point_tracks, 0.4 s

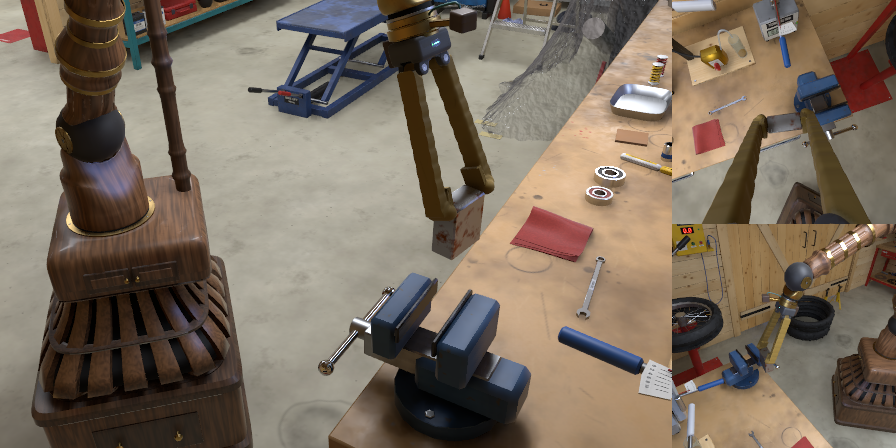R 168 -41 913, 30 91 28, -69 41 -60, 69. Camera 714, -3 -84 -54
0: (435.5, 107.8, 0.879)
1: (477.0, 180.2, 0.939)
2: (439.2, 205.6, 0.886)

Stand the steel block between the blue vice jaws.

0: (417.9, 119.9, 0.803)
1: (461.2, 197.0, 0.864)
2: (432.1, 223.7, 0.813)
